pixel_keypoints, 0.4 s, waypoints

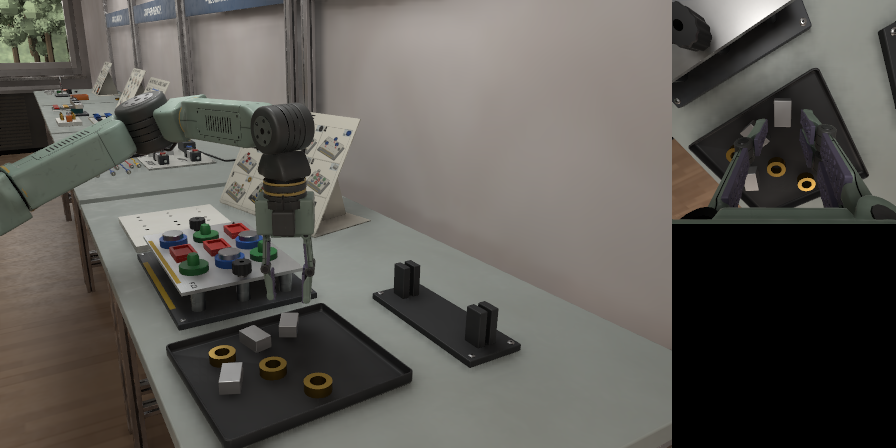R -73 98 874, 1 95 31, 100 -1 0, 42. Base. Camera 1305, 0 -95 -31

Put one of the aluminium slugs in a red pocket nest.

R449528521433634519471634519 B500500500
